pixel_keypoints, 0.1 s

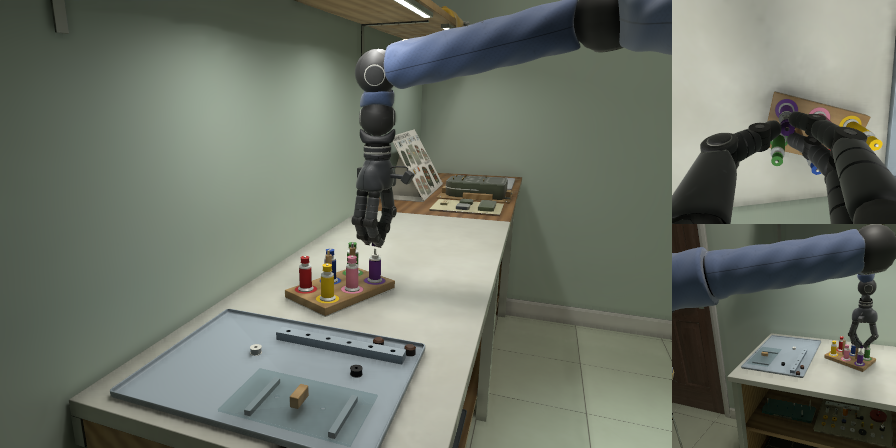R 93 27 1134, 2 96 27, -59 23 -77, 8, tips 0 -15 176, 15 15 177, -15 15 177. Base. Camera 450, -1 -97 -26

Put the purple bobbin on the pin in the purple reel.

R539441501542516498536520503t500504498i500497499m500497499
